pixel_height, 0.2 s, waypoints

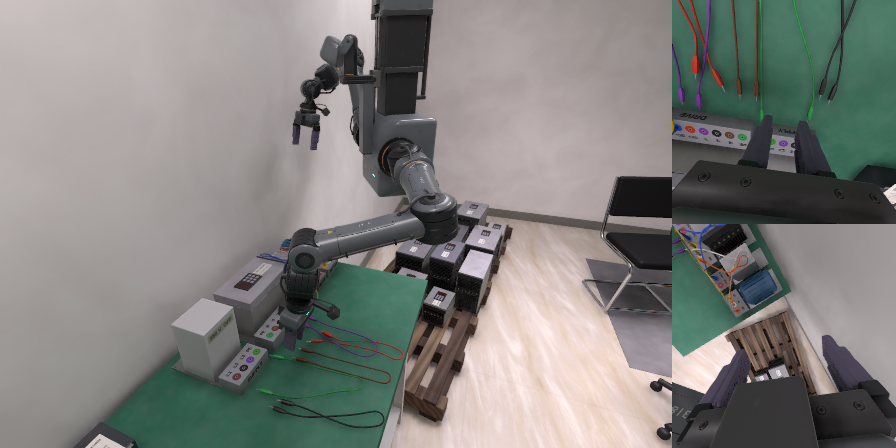R -135 334 1400, -16 98 -8, -74 -7 67, 94. L -126 666 673, -18 98 8, -39 0 -92, 30. Base. Camera 817, -1 45 90, 100 2 0

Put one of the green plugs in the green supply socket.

R303143483 L286342148500499500495 B500500500
